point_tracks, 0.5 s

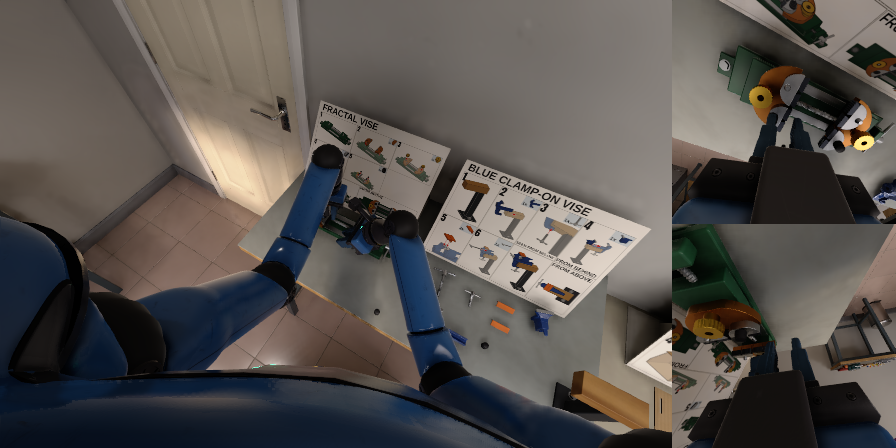R 25 42 818, -53 16 84, -52 72 -46, 22. L -21 -34 880, -1 54 84, 96 24 -14, 23. Base. Camera 1715, 0 -54 -84
0: (370.5, 232.2, 0.718)
1: (347.6, 232.2, 0.828)
2: (340.1, 243.3, 0.808)
10: (327.5, 186.7, 0.779)
11: (334.7, 213.6, 0.877)
12: (321.4, 210.3, 0.883)
base: (0.000, 0.000, 0.000)

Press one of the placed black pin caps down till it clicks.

0: (370.6, 232.1, 0.718)
1: (347.6, 232.1, 0.828)
2: (340.1, 243.3, 0.808)
10: (326.0, 183.2, 0.765)
11: (334.7, 210.4, 0.864)
12: (321.0, 207.9, 0.869)
